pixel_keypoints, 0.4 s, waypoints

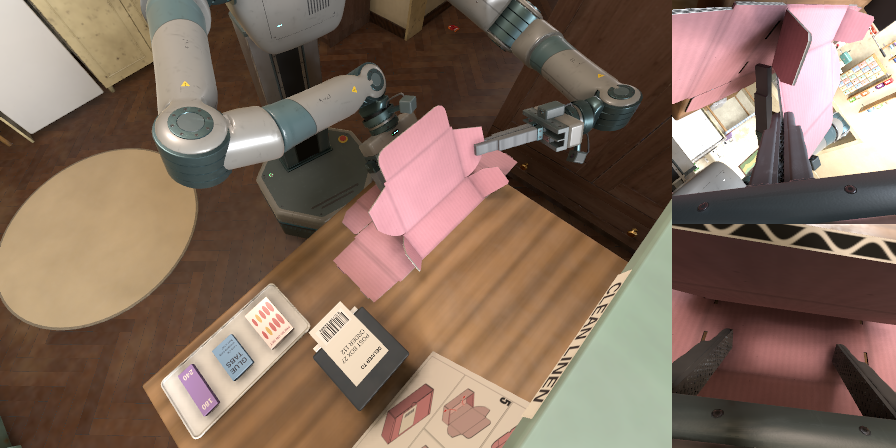R 189 -71 709, 52 77 35, -74 62 -26, 120. L 304 -162 663, -95 27 16, 3 58 -81, 2. Base. Camera 633, -6 -44 -89

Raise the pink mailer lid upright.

R559389507602428511560485509 L705354497648387494644383486 B500500500
